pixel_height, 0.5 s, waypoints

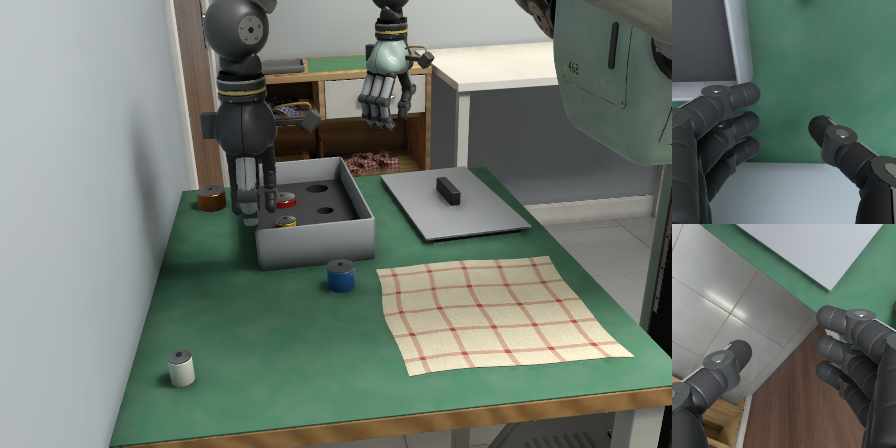R 93 335 1254, 0 100 0, -67 0 -74, 46, tips 0 -33 145, 23 31 146, 0 31 146, -23 31 146. L -126 334 810, -1 100 0, 5 0 -100, 35, tips 0 27 145, 23 -25 146, 0 -26 147, -23 -25 147. Base. Camera 449, -2 41 91, 100 4 0

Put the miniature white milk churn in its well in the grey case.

R391115114500500500501t500500500i500500500m500500500r500500500 L182282107500500510499t500500500i500500500m500500500r500500500 B500500500
